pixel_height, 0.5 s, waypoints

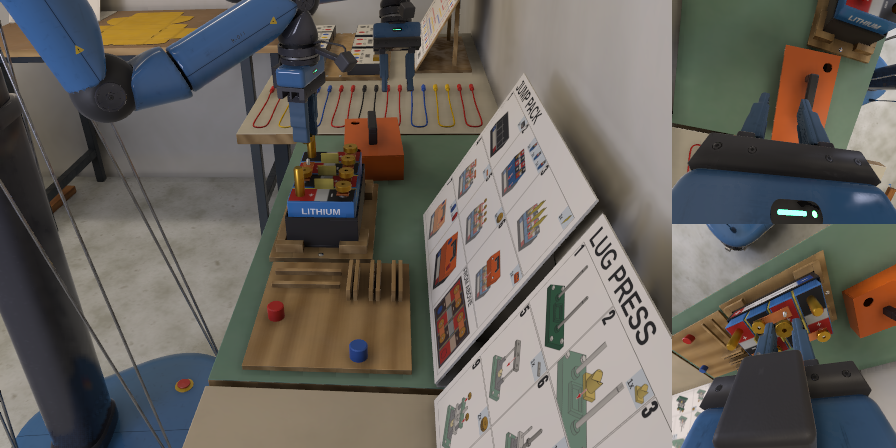R -70 405 1005, 0 100 0, 34 0 94, 25. L 110 410 1247, -1 91 -41, -100 0 3, 40. Base. Camera 570, -2 51 86, 100 4 0

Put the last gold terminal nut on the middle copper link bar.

R305138151500500500488 L396084160 B500500500
